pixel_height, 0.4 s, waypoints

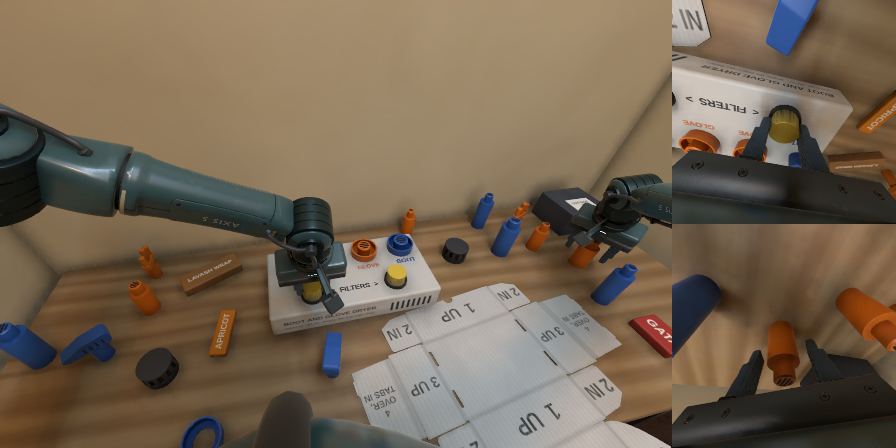R 597 497 481, 27 94 22, -65 1 76, 59. L -47 454 342, -5 97 25, -98 0 -20, 37. Base. Head -8 41. Camera 542, 0 65 76, 100 0 0

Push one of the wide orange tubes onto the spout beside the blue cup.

R585250039 L311286084500500500498 B500500500
